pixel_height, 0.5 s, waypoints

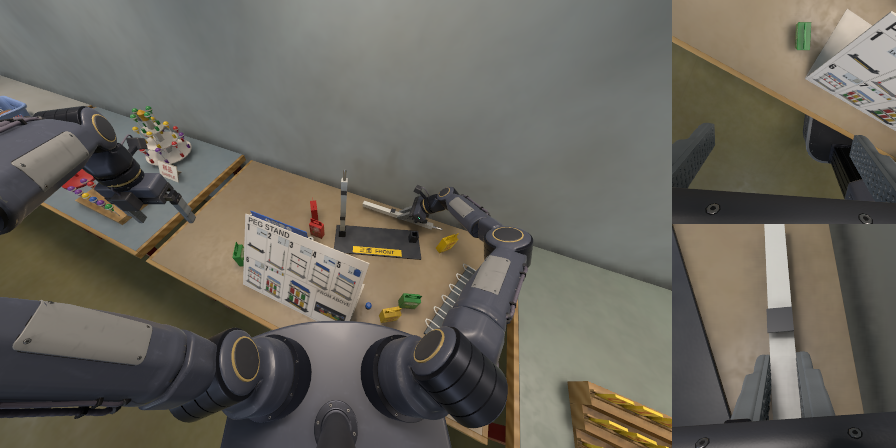R 290 790 613, -57 77 27, 42 -1 91, 19. L -410 429 325, 0 100 0, 100 0 0, 110. Base. Head 0 54. Camera 831, 0 81 58, 100 0 0

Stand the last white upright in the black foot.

R412207138541464464481 L164216402 B500500500 E500500
